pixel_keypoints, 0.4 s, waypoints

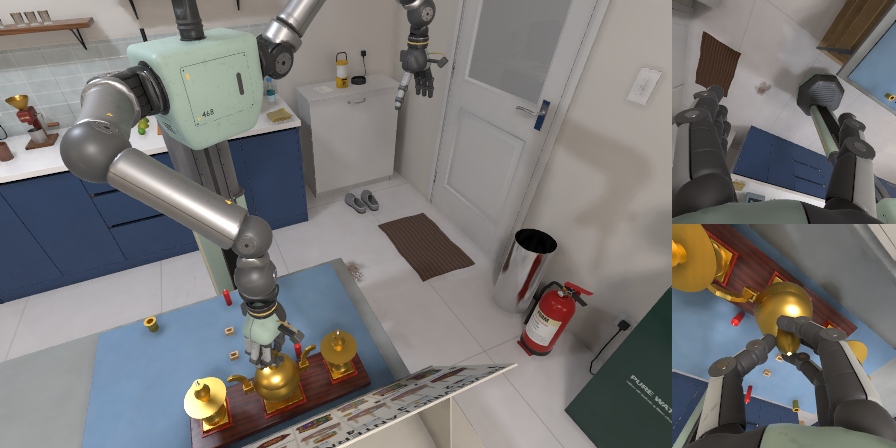R -141 285 770, 2 81 58, -49 51 -70, 25, tips 0 -18 144, 23 2 144, 0 24 147, -23 3 145. L 240 -399 1100, 3 78 63, -68 48 -56, 126, tips 0 76 145, 23 -74 147, 0 -74 147, -23 -74 147. Base. Camera 906, -3 -78 -63

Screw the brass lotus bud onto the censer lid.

R428638501440684495432699508t500508497i500500499m500488496r500499499 L579250500 B500500500
